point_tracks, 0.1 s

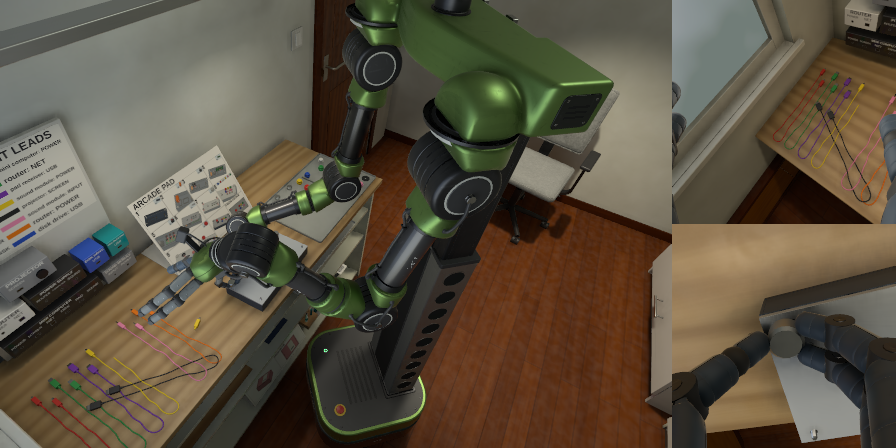R -356 196 1339, -7 70 71, 59 -55 59, 16, tips 0 -18 145, 12 16 146, -12 16 146. L -337 127 769, -85 51 16, -10 -44 89, 126, tips 0 75 145, 12 -75 147, -12 -74 146. Base. Camera 1184, 7 -69 -72
0: (225.5, 258.3, 1.253)
1: (226.1, 284.1, 1.328)
2: (234.2, 277.3, 1.350)
3: (0.000, -0.018, 0.145)
4: (0.012, 0.016, 0.146)
5: (-0.012, 0.016, 0.146)
10: (211.2, 257.8, 0.749)
11: (172.5, 267.8, 0.834)
12: (150.2, 312.3, 0.704)
13: (0.000, 0.075, 0.145)
14: (0.012, -0.075, 0.147)
15: (-0.012, -0.074, 0.146)
base: (0.000, 0.000, 0.000)

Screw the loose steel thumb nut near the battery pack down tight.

0: (225.5, 258.2, 1.252)
1: (227.2, 284.9, 1.325)
2: (233.1, 276.0, 1.351)
3: (0.000, -0.020, 0.145)
4: (0.012, 0.018, 0.146)
5: (-0.012, 0.018, 0.146)
10: (211.3, 257.7, 0.750)
11: (172.6, 267.9, 0.834)
12: (150.3, 312.3, 0.704)
14: (0.012, -0.074, 0.147)
